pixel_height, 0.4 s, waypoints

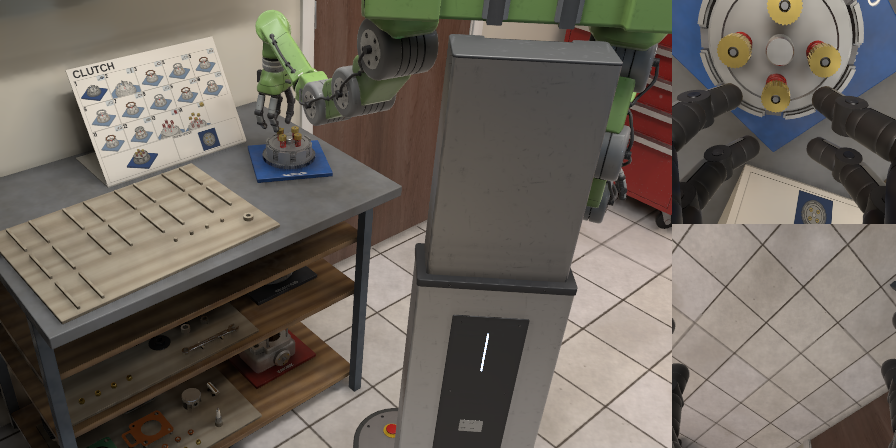R 634 891 1520, 0 100 0, -100 0 6, 126, tips 18 -74 147, 18 74 147, -18 74 147, -18 -74 147. L -134 861 1778, 0 100 0, -46 0 -89, 42, tips 18 24 147, 18 -33 148, -18 -24 147, -18 24 147. Base. Camera 976, 2 55 83, 100 -3 0

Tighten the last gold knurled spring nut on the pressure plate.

R588189085 L274125115500417500490t500500500i500510499m500500500r500500500 B500500500
